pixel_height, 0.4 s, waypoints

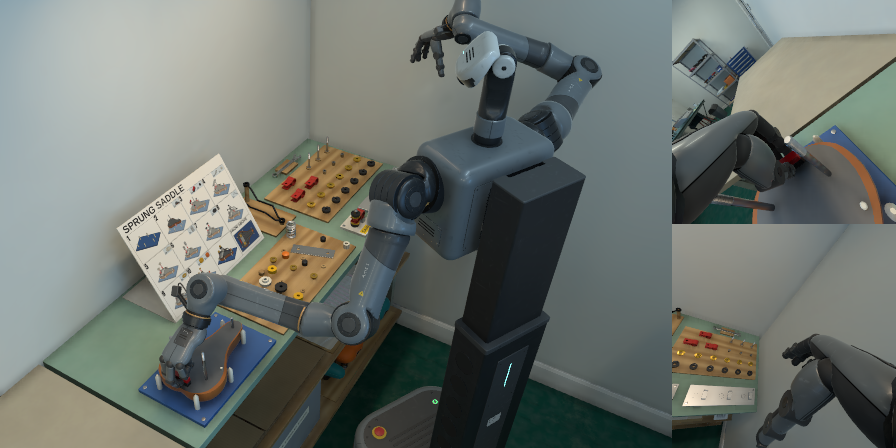R 298 790 1777, 0 100 0, -54 0 84, 96, tips 17 -13 122, 29 106 123, 6 107 125, -18 107 121. L -326 1211 959, -1 100 -5, 47 5 88, 7, tips 16 -35 123, 24 -58 125, 6 -58 125, -14 -43 56. Base. Camera 1287, 2 62 79, 100 -3 0

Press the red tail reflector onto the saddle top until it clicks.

R428064498 L178374077500500500505t500503500i500497500m500497500r500500500 B500500500
